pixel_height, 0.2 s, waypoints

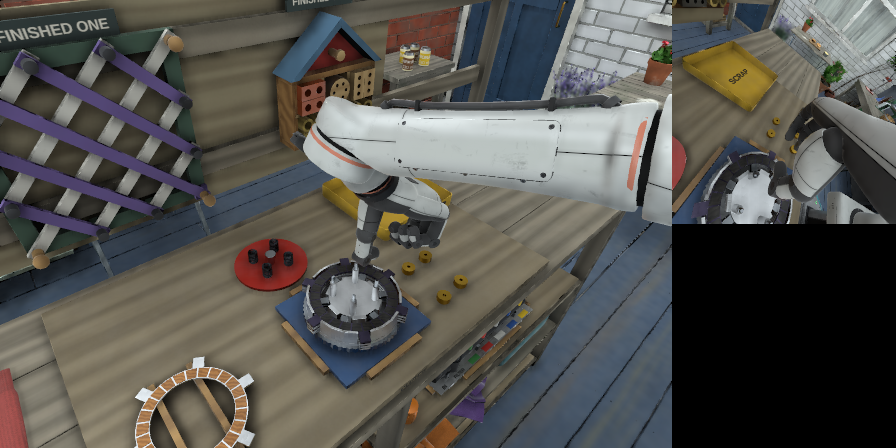R 101 480 522, -3 100 -1, 77 3 64, 27, tips 23 32 155, 23 100 157, 9 62 105, -14 57 93, -30 56 84. Base. Camera 614, 2 63 78, 100 -3 0

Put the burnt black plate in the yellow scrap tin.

R388254129499500499500t500499500i500500500m500500500r500500500l500500499 B500500500
